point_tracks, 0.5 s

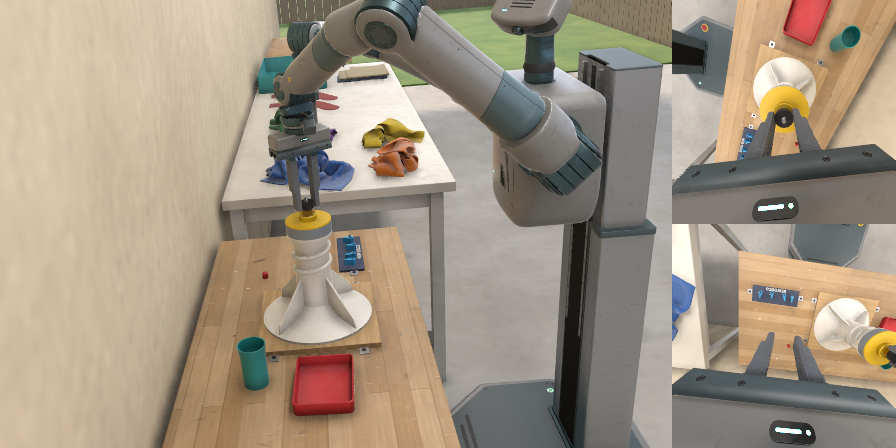R -56 -217 1742, 8 91 41, 2 41 -91, 36. L -66 -48 1507, 8 91 41, -87 27 -41, 32. Base. Camera 869, -8 -91 -41
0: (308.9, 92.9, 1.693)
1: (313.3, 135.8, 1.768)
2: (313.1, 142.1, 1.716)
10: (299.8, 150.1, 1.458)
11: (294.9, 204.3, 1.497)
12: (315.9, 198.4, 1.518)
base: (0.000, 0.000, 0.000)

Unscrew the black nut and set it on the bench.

0: (309.1, 92.8, 1.695)
1: (313.4, 135.7, 1.769)
2: (313.3, 142.0, 1.718)
10: (300.2, 148.4, 1.458)
11: (297.5, 202.6, 1.496)
12: (313.4, 197.3, 1.518)
